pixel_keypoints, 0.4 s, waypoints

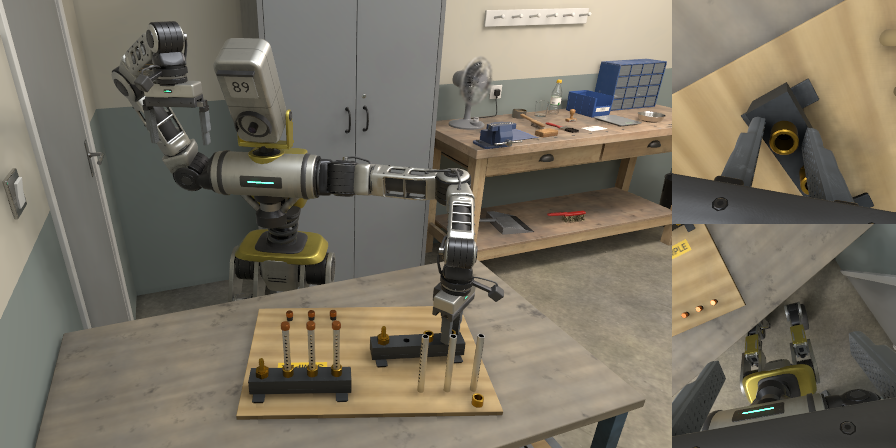R -345 -191 1087, 1 90 43, -99 -6 14, 110. L 259 247 1108, 1 90 43, -63 34 -70, 34. Base. Camera 770, -1 -90 -43

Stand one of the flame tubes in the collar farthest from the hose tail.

L620582482611659481621641483 B500500500
